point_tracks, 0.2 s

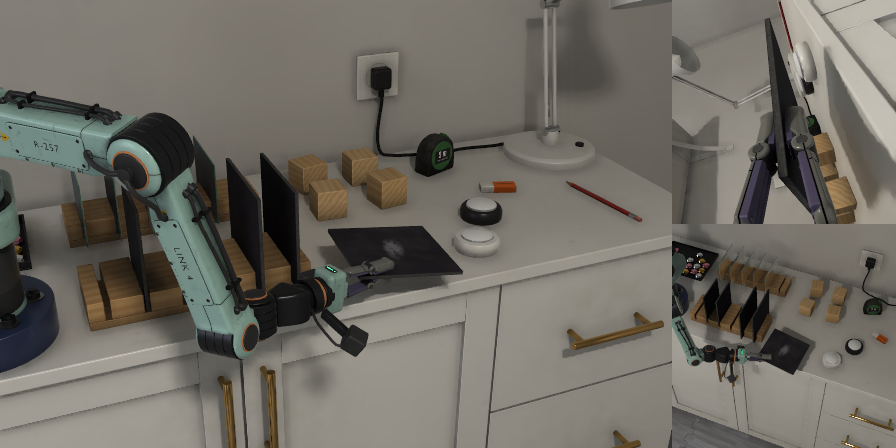R 57 61 1095, 74 -21 64, -9 91 41, 4. Camera 604, -1 -90 -44
0: (308.5, 295.4, 1.019)
1: (380.6, 262.4, 1.090)
2: (378.5, 278.7, 1.100)

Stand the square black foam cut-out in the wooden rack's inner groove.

0: (304.6, 271.4, 1.004)
1: (376.7, 246.8, 1.080)
2: (373.8, 260.9, 1.088)
